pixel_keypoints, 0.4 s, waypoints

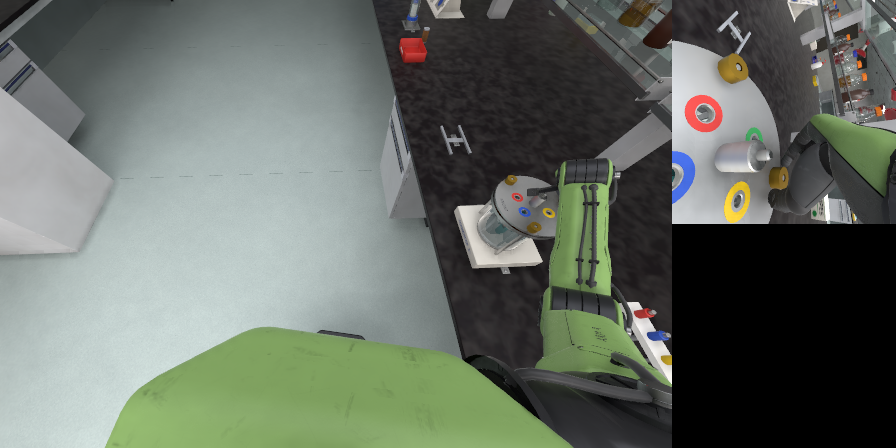R 620 -68 674, 54 57 62, 34 -82 46, 19, tips 15 23 124, 15 71 125, 7 44 74, -10 40 65. Base. Camera 1589, 0 -49 -87

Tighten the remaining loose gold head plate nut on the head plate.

R730413499728467504727455498t500507500i500492500m500500500r500500500 B500500500
